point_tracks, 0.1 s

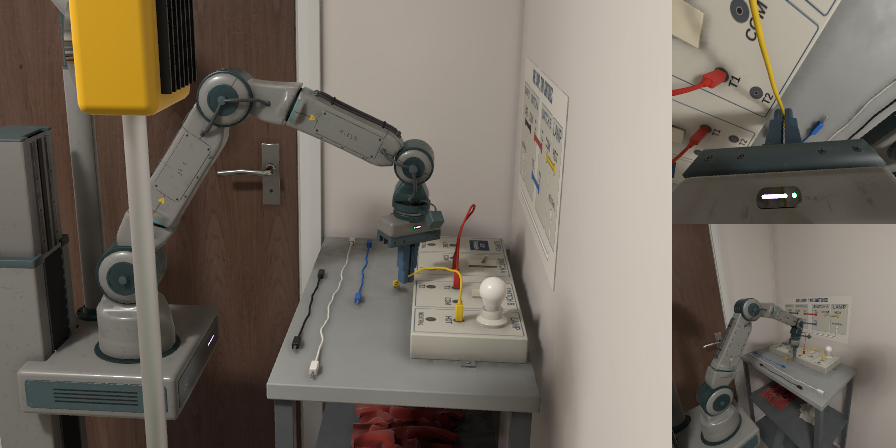R 132 97 1613, -4 93 36, -87 14 -47, 2. Base. Camera 1482, 0 -96 -29
0: (409.4, 214.9, 1.570)
1: (409.9, 273.4, 1.618)
2: (400.0, 275.5, 1.607)
base: (0.000, 0.000, 0.000)

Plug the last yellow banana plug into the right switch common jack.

0: (403.6, 216.9, 1.565)
1: (402.8, 275.7, 1.612)
2: (394.3, 277.7, 1.602)
